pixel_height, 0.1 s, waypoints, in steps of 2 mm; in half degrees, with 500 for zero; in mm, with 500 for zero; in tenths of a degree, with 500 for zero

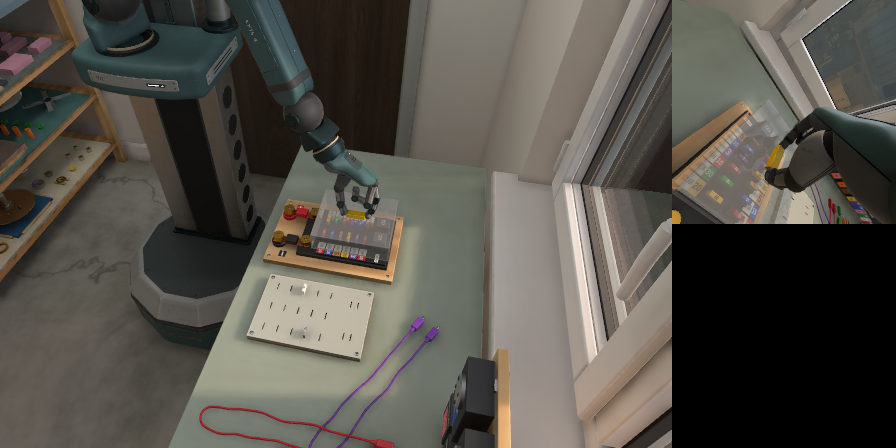R 39 729 713, -5 96 -26, 97 -1 -23, 21, tips 15 22 124, 16 71 125, 6 45 63. Base. Camera 1533, 0 73 68, 100 1 0

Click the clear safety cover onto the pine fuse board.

R355215396500500500484t501517496i502483496m500500501 B500500500
